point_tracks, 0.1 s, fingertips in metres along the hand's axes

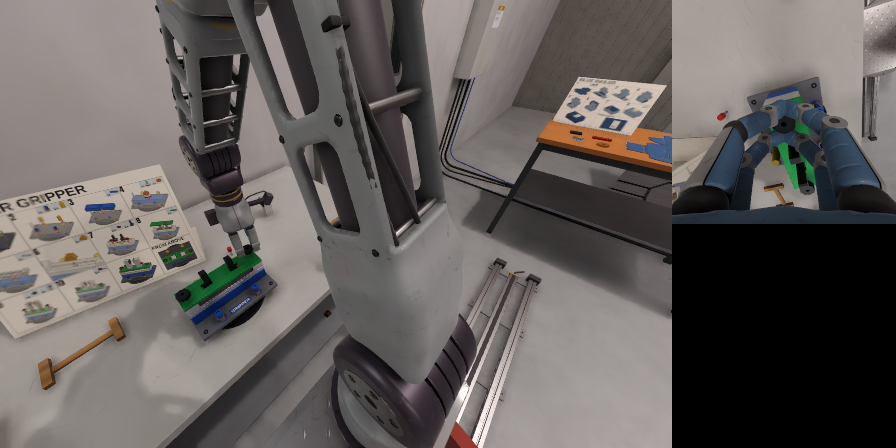R -223 60 580, 0 75 66, 54 56 -63, 0, tips 20 -1 145, 18 4 146, -18 3 146, -18 -4 146. Base. Camera 564, 0 -75 -66
0: (232.0, 209.1, 0.500)
1: (244.9, 244.5, 0.586)
2: (247.3, 249.5, 0.573)
3 thumb: (0.020, -0.001, 0.145)
4 index: (0.018, 0.004, 0.146)
5 middle: (-0.018, 0.003, 0.146)
6 ring: (-0.018, -0.004, 0.146)
base: (0.000, 0.000, 0.000)

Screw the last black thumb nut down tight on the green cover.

0: (233.4, 211.3, 0.503)
1: (245.8, 245.8, 0.589)
2: (248.2, 250.8, 0.577)
3 thumb: (0.019, 0.002, 0.143)
4 index: (0.018, -0.002, 0.143)
5 middle: (-0.018, -0.003, 0.143)
6 ring: (-0.018, 0.003, 0.143)
